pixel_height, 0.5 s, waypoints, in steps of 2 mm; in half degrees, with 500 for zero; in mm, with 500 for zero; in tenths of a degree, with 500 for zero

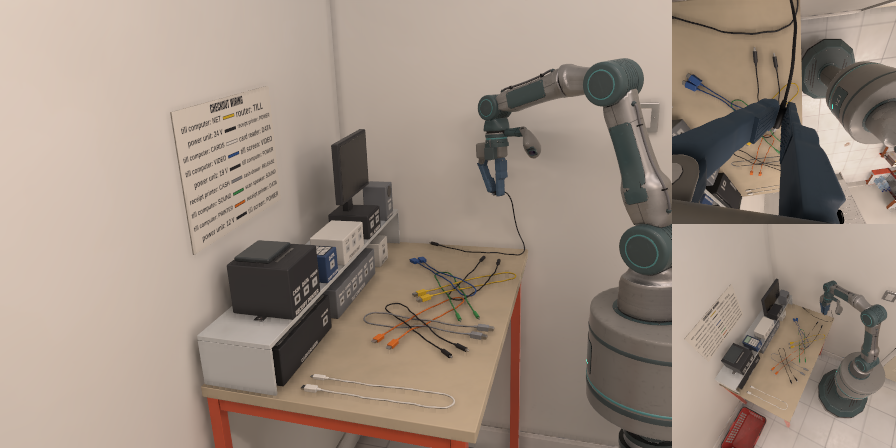R 443 534 1817, 0 99 -16, 71 -12 -69, 8. Base. Camera 1594, -2 31 95, 100 8 0

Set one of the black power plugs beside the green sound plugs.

R498253458494451467496
